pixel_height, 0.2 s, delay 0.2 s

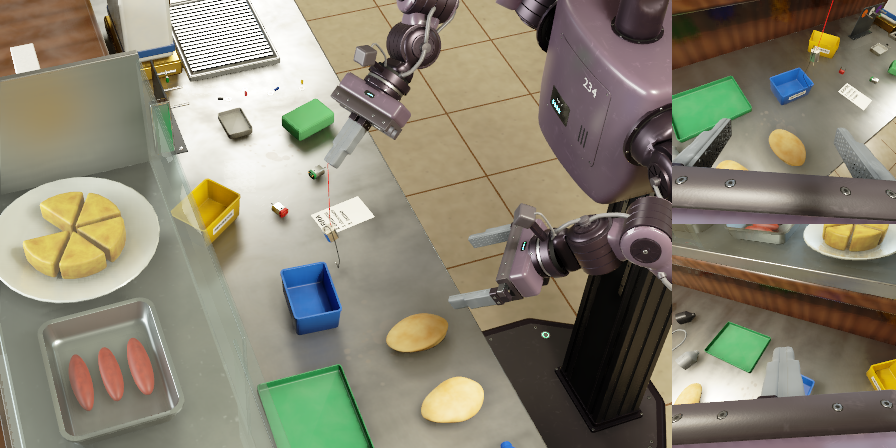R 25 1169 1219, -56 57 -60, -73 1 68, 0. L 224 1250 1070, -75 60 27, 31 -4 95, 110. Camera 1483, 2 73 68, 100 -2 0

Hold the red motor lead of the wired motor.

R334157314500500500501 L468269233500500500500
